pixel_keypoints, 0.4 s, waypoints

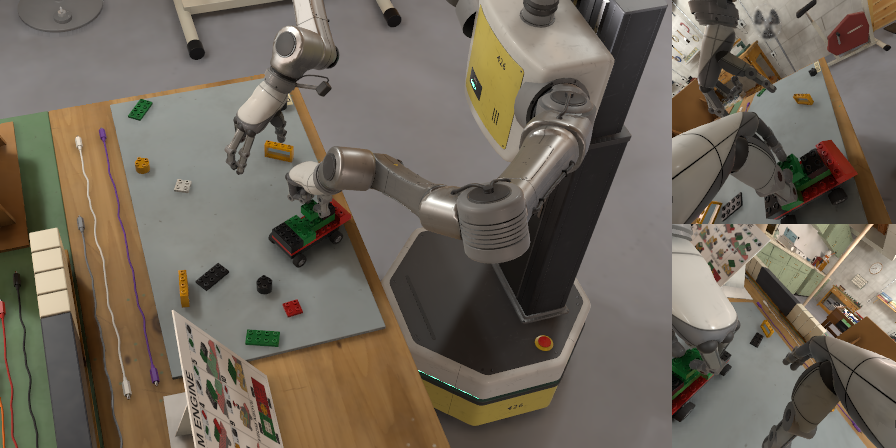R -153 -146 1896, -4 64 76, -74 49 -45, 104, tips 9 -9 133, 25 111 135, 6 112 135, -11 44 71. L -49 -36 1875, -4 65 76, 68 57 -46, 5, tips 17 -35 122, 18 -66 124, 7 -48 71, -11 -45 63. Base. Camera 1518, 4 -65 -76

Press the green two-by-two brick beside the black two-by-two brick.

R423326499442377496407407503t503517501i500483501m500483500r500500500 L478420503479482506473473504t501496499i501504498m500500501r500500501 B500500500
